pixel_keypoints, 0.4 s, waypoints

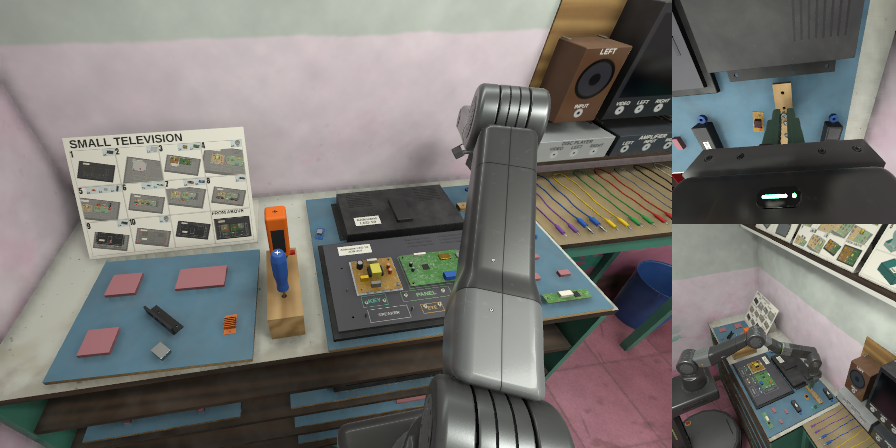R 405 -84 979, -1 75 66, -15 -65 74, 8. Base. Camera 637, 0 -75 -66

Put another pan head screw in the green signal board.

R645399435634459443630454438 B500500500
